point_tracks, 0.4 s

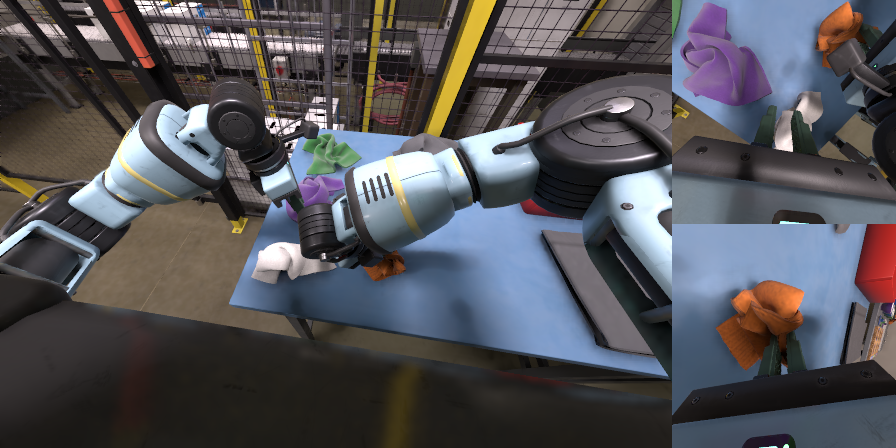R 114 57 500, 66 21 72, 66 -62 -42, 9. L -76 -39 470, 27 52 81, 33 74 -58, 22. Base. Head 8 54. Camera 502, 0 -58 -81
0: (353.8, 240.0, 0.413)
1: (381.0, 252.1, 0.506)
2: (390.9, 244.7, 0.494)
10: (270.0, 162.3, 0.372)
11: (301.2, 211.6, 0.458)
12: (296.4, 197.8, 0.482)
base: (0.000, 0.000, 0.000)
head: (0.148, 0.951)

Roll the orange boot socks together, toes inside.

0: (340.5, 247.0, 0.418)
1: (379.5, 250.4, 0.498)
2: (386.6, 243.7, 0.483)
10: (269.7, 162.3, 0.372)
11: (301.0, 211.6, 0.458)
12: (296.3, 197.7, 0.482)
head: (0.145, 0.951)
